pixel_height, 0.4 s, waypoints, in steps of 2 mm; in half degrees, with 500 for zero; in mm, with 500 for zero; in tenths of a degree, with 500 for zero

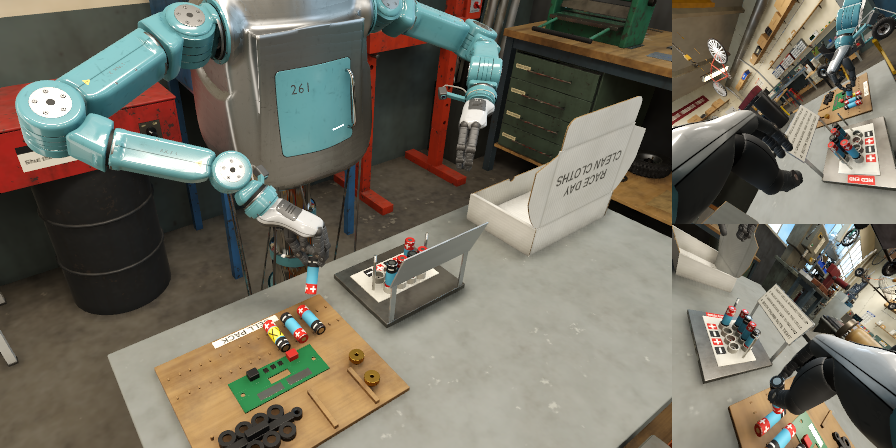R -40 574 740, 20 98 3, 91 -17 -37, 7, tips 16 32 124, 15 62 125, 7 45 63. L 269 473 939, -10 92 -37, 23 39 89, 30, tips 15 -24 124, 24 -69 125, 6 -69 125. Base. Camera 1557, 0 55 83, 100 0 0

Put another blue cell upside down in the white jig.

R348235502525554483493t502517494i503482493m500500500 L463162542499499500499t500500499i500500500m500501500 B500499500
